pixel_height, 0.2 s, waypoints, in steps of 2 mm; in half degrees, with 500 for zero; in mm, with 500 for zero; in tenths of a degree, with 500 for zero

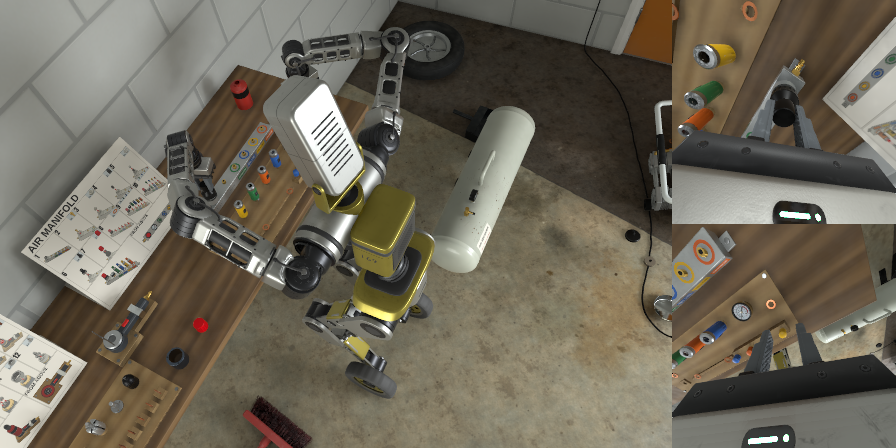R -248 1276 1184, 0 100 0, 73 0 68, 33. L -562 1321 927, 0 100 -1, -99 0 14, 27. Base. Camera 2234, -10 86 50, 99 12 0

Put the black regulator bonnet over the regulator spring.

R305103479 L204186454500500500474 B500500500
